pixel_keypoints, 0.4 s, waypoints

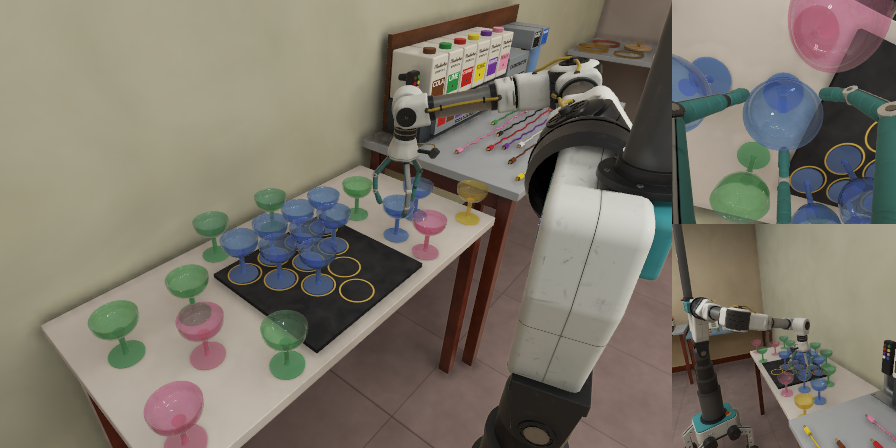R 178 -58 1299, -1 84 55, -78 34 -53, 93, tips 0 -52 199, 46 27 200, -46 27 200. Base. Camera 771, 0 -84 -55

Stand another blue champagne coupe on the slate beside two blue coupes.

R565404493572455489549470497t500507500i492496500m507496500 B500500500
